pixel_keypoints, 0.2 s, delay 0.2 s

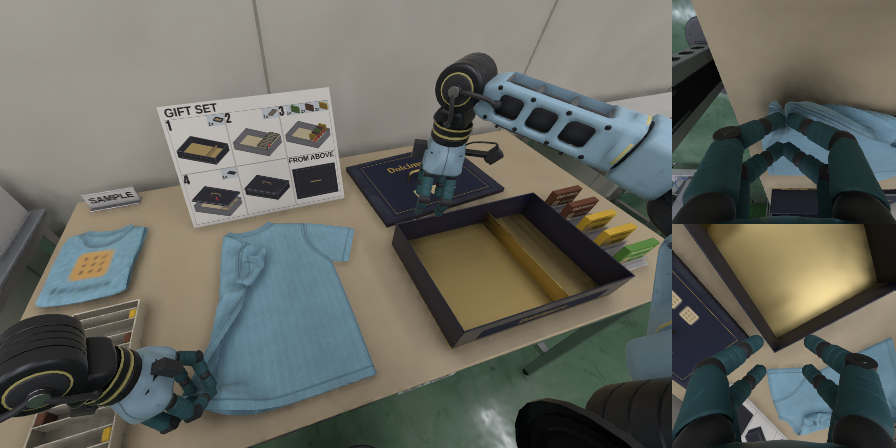R 187 -50 564, 0 69 72, -22 70 -68, 41, tips 19 -29 131, 19 29 131, -19 29 131, -19 -28 131. L -211 260 437, 33 58 75, -30 -69 66, 0, tips 18 9 129, 19 -6 128, -19 -5 128, -19 4 127. Base. Head -17 46. Camera 554, 0 -69 -72

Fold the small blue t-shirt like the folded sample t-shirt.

R608382500592448497592475504t500500500i500500500m500500500r500500500 L309730518367744514366764515t500476485i500534473m500533475r500468475 B500500500
